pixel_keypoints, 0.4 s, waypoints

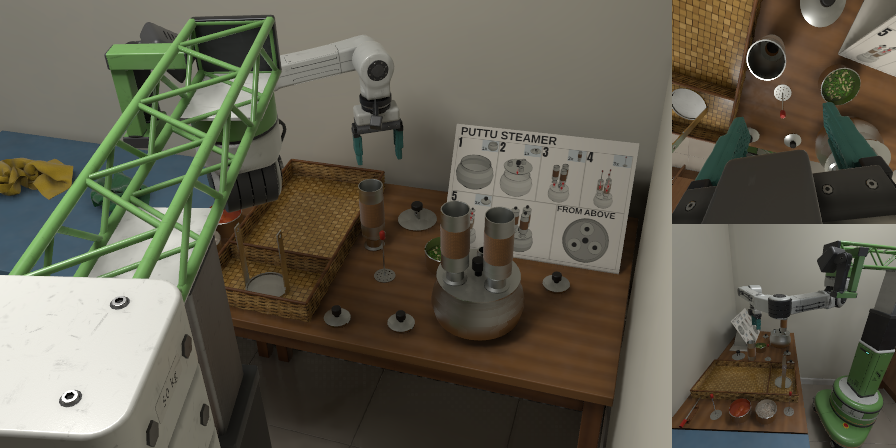R 97 -156 1836, 8 81 58, 98 -16 8, 80. Base. Camera 1249, -8 -81 -59

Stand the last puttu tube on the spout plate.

R529348538511419537553410537 B500500500
